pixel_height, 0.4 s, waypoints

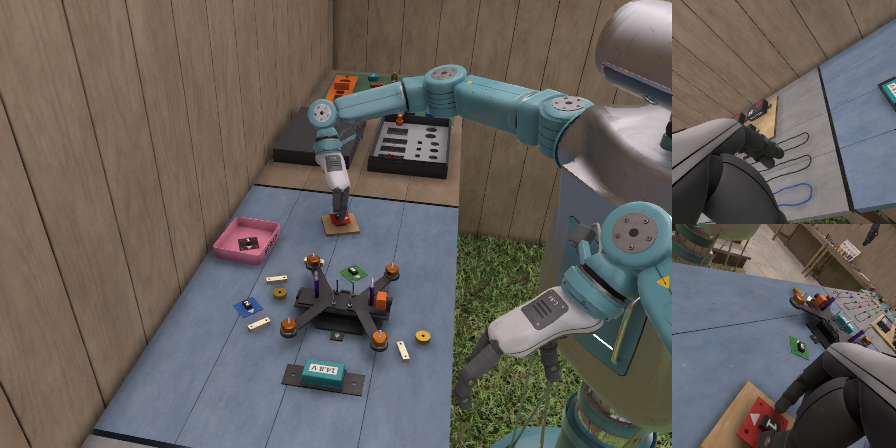R 15 702 1107, 3 100 0, 16 0 -99, 12, tips 15 28 125, 15 66 126, 6 44 74. L 206 517 444, 0 100 0, 97 0 25, 96, tips 15 12 123, 21 -106 124, 4 -106 125. Base. Camera 744, 0 55 83, 100 -1 0

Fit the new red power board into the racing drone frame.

R339212037500500500495t500504500i501494500m500500500 L507382227
